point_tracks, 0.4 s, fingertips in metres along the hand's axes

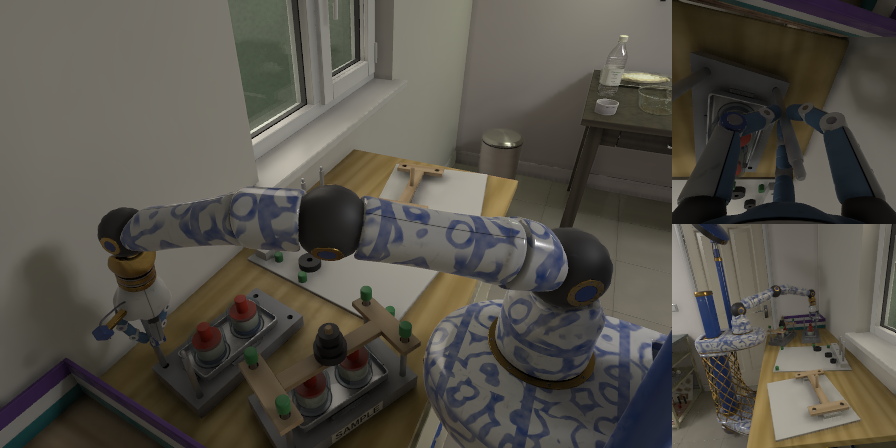R -342 208 816, -10 78 62, -65 -52 55, 7, tips 0 -12 147, 10 6 146, -9 6 147. Base. Camera 744, -5 -82 -58
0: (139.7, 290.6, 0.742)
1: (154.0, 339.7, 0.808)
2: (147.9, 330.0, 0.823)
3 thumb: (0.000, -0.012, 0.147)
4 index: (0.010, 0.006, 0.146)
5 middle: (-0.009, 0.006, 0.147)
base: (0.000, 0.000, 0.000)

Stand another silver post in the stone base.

0: (141.7, 292.4, 0.746)
1: (155.0, 339.8, 0.815)
2: (150.5, 332.7, 0.826)
3 thumb: (0.000, -0.002, 0.142)
4 index: (0.001, 0.000, 0.141)
5 middle: (0.002, -0.002, 0.140)
